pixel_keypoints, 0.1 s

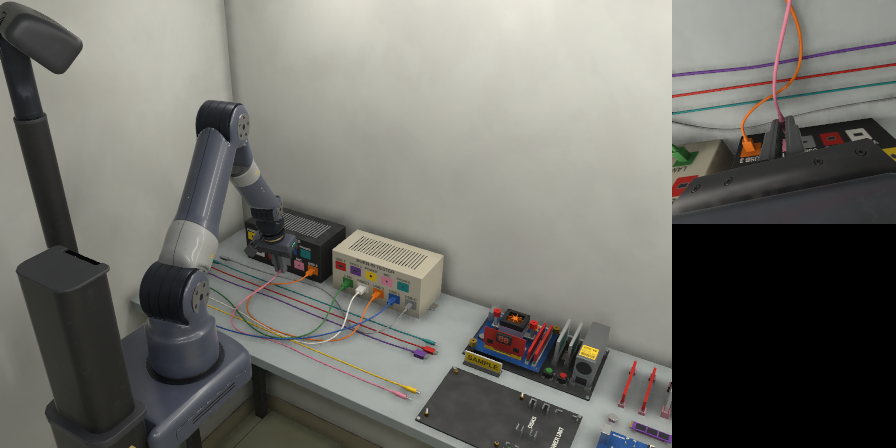R -155 122 1792, 10 73 67, -92 -19 35, 8. Base. Camera 1825, -1 -88 -48

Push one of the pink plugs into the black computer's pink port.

R444517507456565506450563506 B500500500
